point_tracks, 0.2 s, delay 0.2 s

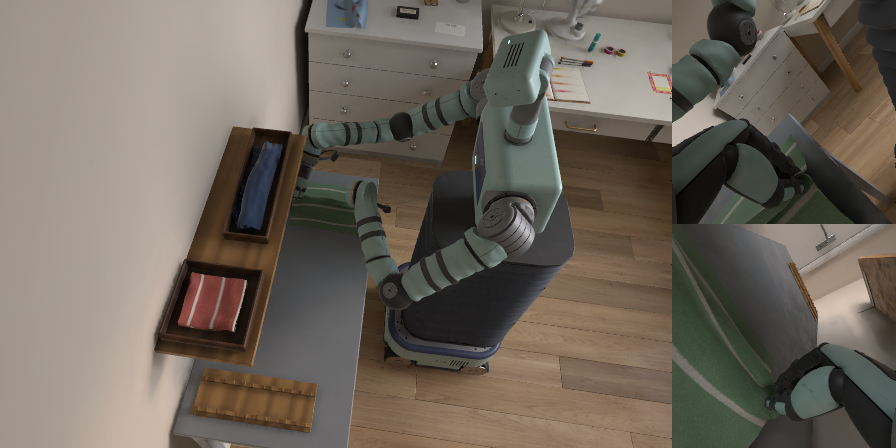R -121 -90 1577, -31 54 78, -22 76 -62, 0, tips 14 32 104, 17 46 103, 5 42 106. L 93 -65 1568, -3 54 84, -16 83 -54, 0, tips 12 -24 104, 17 -36 103, 4 -36 105. Base. Camera 2111, 4 -55 -83
0: (306.9, 170.8, 1.484)
1: (297.5, 192.2, 1.584)
2: (295.8, 196.8, 1.571)
3: (0.014, 0.032, 0.104)
4: (0.017, 0.046, 0.103)
5: (0.005, 0.042, 0.106)
10: (367.9, 179.1, 1.467)
11: (364.1, 205.0, 1.563)
12: (364.9, 199.9, 1.573)
13: (0.012, -0.024, 0.104)
14: (0.017, -0.036, 0.103)
15: (0.004, -0.036, 0.105)
base: (0.000, 0.000, 0.000)

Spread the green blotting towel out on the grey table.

0: (315.6, 166.7, 1.469)
1: (300.7, 188.1, 1.562)
2: (299.0, 192.5, 1.549)
3: (0.015, 0.048, 0.098)
4: (0.017, 0.041, 0.102)
5: (0.004, 0.034, 0.102)
10: (371.2, 173.9, 1.446)
11: (368.2, 200.9, 1.541)
12: (368.9, 195.8, 1.552)
13: (0.014, -0.041, 0.099)
14: (0.016, -0.028, 0.099)
15: (0.004, -0.032, 0.102)
